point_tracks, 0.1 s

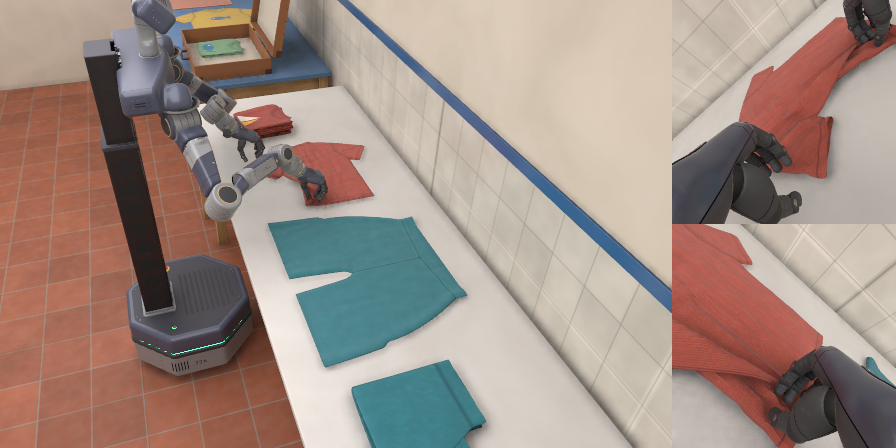R -81 -103 2092, 1 78 63, 93 -24 29, 13, tips 16 33 124, 21 61 125, 4 60 125, -12 55 122, -28 57 110. L -319 -252 2210, 2 78 63, -95 22 -23, 31, tips 15 -24 125, 21 -70 126, 4 -70 125, -13 -70 122, -28 -72 110. Base. Camera 1226, 1 -79 -62
0: (311.3, 166.1, 2.016)
1: (308.2, 195.3, 2.087)
2: (316.8, 193.2, 2.096)
3: (0.016, 0.033, 0.124)
4: (0.021, 0.061, 0.125)
5: (0.004, 0.060, 0.125)
6: (-0.012, 0.055, 0.122)
7: (-0.028, 0.057, 0.110)
10: (247.0, 128.8, 2.134)
11: (244.2, 157.9, 2.204)
12: (257.3, 155.3, 2.216)
13: (0.015, -0.024, 0.125)
14: (0.021, -0.070, 0.126)
15: (0.004, -0.070, 0.125)
16: (-0.013, -0.070, 0.122)
17: (-0.028, -0.072, 0.110)
base: (0.000, 0.000, 0.000)

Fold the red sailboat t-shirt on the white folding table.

0: (312.5, 167.4, 2.013)
1: (309.4, 196.6, 2.083)
2: (318.0, 194.5, 2.093)
3: (0.015, 0.033, 0.124)
4: (0.021, 0.062, 0.125)
5: (0.004, 0.061, 0.125)
6: (-0.013, 0.056, 0.122)
10: (248.9, 129.3, 2.131)
11: (245.7, 158.5, 2.200)
12: (258.9, 156.0, 2.212)
17: (-0.027, -0.073, 0.110)
